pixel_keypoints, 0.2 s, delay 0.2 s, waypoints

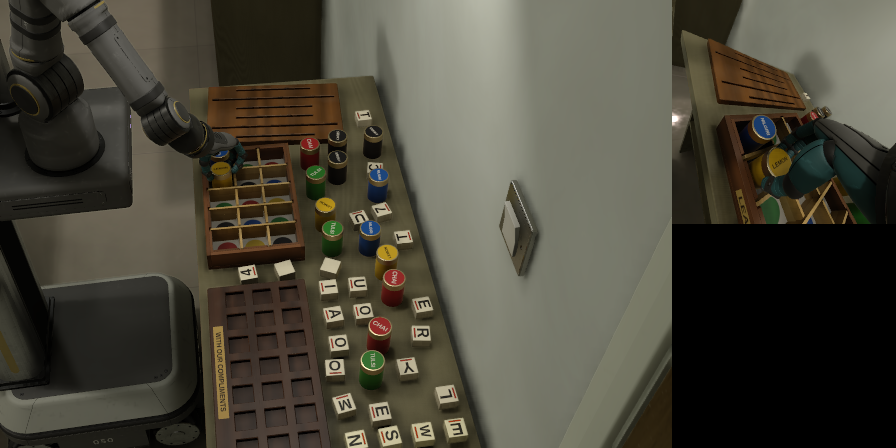R -214 -101 1536, -5 65 76, 78 -45 44, 34, tips 13 14 105, 18 62 105, 3 60 105. Base. Camera 1139, 3 -67 -74

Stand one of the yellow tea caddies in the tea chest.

R384339493373422492403399495t500495500i500506500m500508500 B500500500
